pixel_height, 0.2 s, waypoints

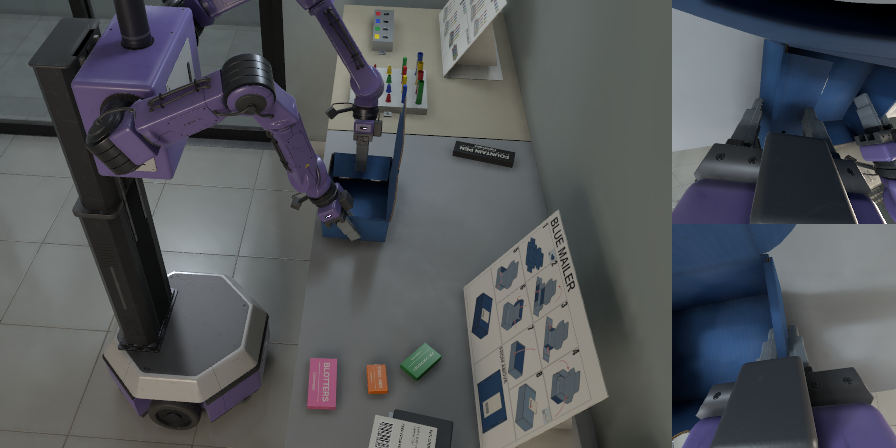R 64 1149 1113, 55 83 -7, -10 -1 -99, 15. L 86 1113 1330, -4 93 -35, -9 -36 -93, 57. Base. Camera 1175, 1 71 70, 100 -2 0

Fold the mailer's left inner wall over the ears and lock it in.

R354231023499500499499 L361168038528496481490 B500500500
